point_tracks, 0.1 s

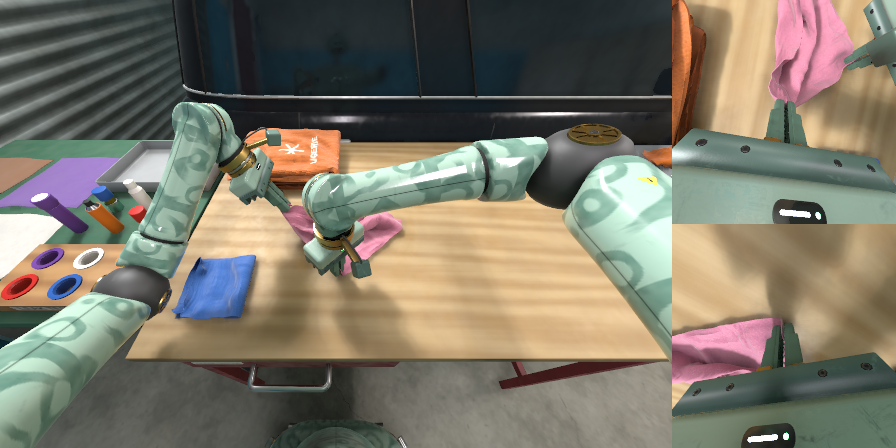R 2 97 491, 4 63 77, -73 54 -41, 4. L -120 -44 518, 50 57 66, 0 76 -65, 3. Base. Head 0 49. Camera 1249, 0 -66 -75
0: (333.6, 235.0, 0.398)
1: (340.1, 264.0, 0.496)
2: (332.0, 270.9, 0.486)
10: (243.3, 165.8, 0.439)
11: (282.4, 207.5, 0.510)
12: (283.9, 200.5, 0.525)
base: (0.000, 0.000, 0.000)
head: (0.000, 0.850)

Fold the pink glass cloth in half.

0: (334.1, 225.7, 0.383)
1: (340.0, 258.1, 0.480)
2: (333.1, 263.9, 0.472)
10: (243.3, 165.7, 0.439)
11: (282.3, 207.7, 0.509)
12: (283.9, 200.1, 0.526)
head: (0.000, 0.848)
